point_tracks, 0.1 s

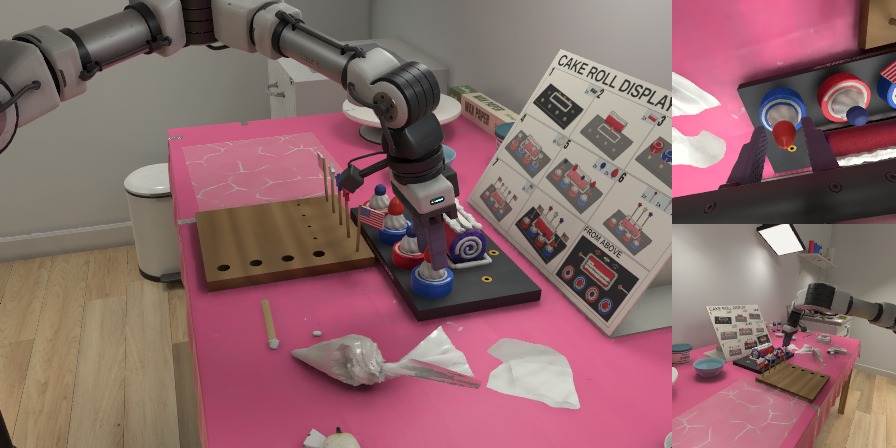R 129 37 889, 22 84 50, -26 -44 86, 38. Base. Camera 1280, -1 -89 -46
0: (417.3, 172.0, 0.830)
1: (439.7, 261.1, 0.864)
2: (423.1, 240.6, 0.914)
base: (0.000, 0.000, 0.000)

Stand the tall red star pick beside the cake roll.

0: (417.5, 169.6, 0.828)
1: (439.9, 259.1, 0.863)
2: (423.3, 238.6, 0.913)
base: (0.000, 0.000, -0.001)
